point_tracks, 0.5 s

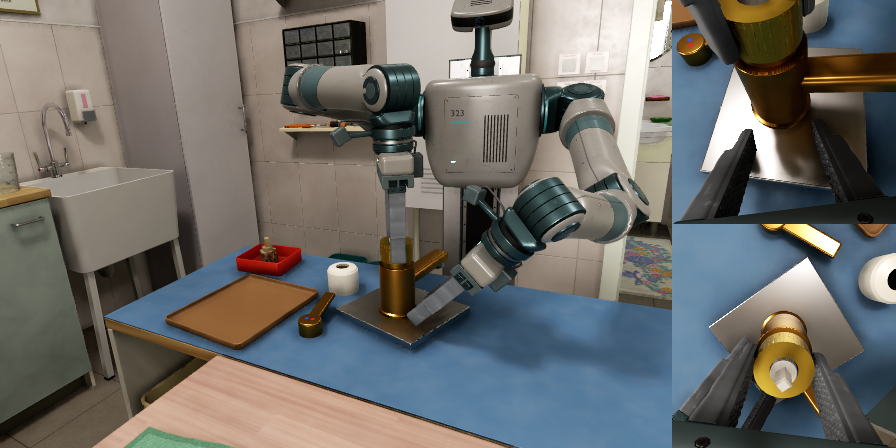R 101 42 765, 7 95 30, 2 -30 95, 53. L 150 140 765, -52 61 59, 56 -28 78, 58. Base. Camera 400, -6 -95 -30
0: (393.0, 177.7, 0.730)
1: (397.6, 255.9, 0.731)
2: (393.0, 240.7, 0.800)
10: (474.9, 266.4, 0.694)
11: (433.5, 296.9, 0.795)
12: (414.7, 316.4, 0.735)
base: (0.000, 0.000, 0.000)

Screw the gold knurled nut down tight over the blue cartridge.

0: (393.3, 178.6, 0.728)
1: (392.9, 255.8, 0.735)
2: (397.8, 242.6, 0.792)
10: (473.3, 275.0, 0.700)
11: (433.1, 305.2, 0.800)
12: (414.5, 325.2, 0.740)
